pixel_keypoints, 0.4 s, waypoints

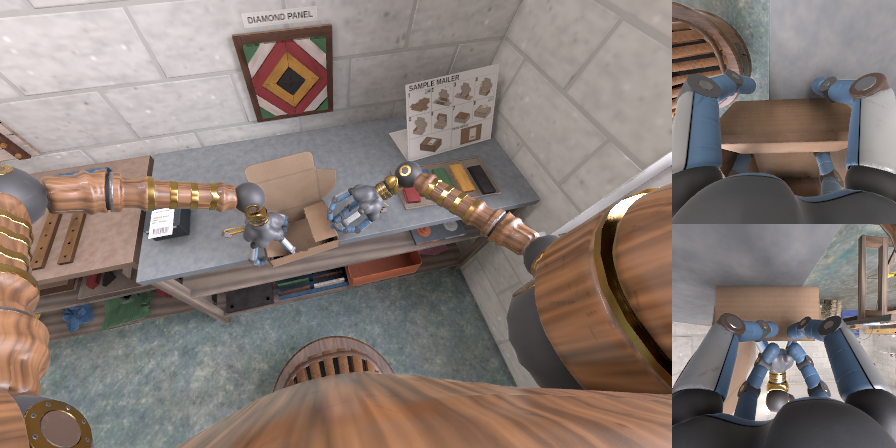R -3 -5 918, -79 52 33, -12 39 -91, 29, tips 0 -25 176, 20 -1 174, 0 23 176, -23 0 176. L -221 75 945, 1 50 86, -88 -40 25, 115, tips 0 64 179, 64 0 179, 3 -70 179, -70 2 179. Base. Camera 1693, 0 -51 -86

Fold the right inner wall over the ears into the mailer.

R527468501498493495497500507t500505499i497501500m500494498r506500498 L430508512423523505449544514t500501500i500500500m492515500r509494501 B500500500
